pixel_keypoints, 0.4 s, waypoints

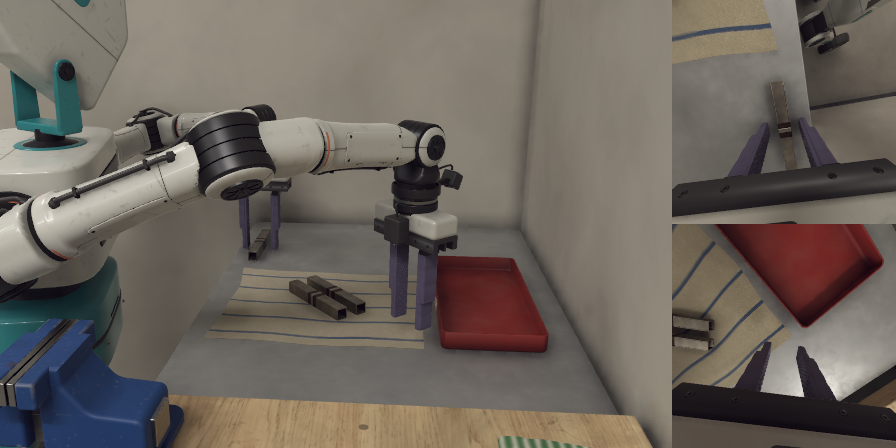R 112 135 1063, -1 95 30, 59 25 -77, 44. L -160 38 1508, 0 95 30, -99 -4 11, 50. Base. Camera 505, 0 -95 -30

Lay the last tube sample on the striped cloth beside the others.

R576520500 L423444500417524499431525501 B500500500
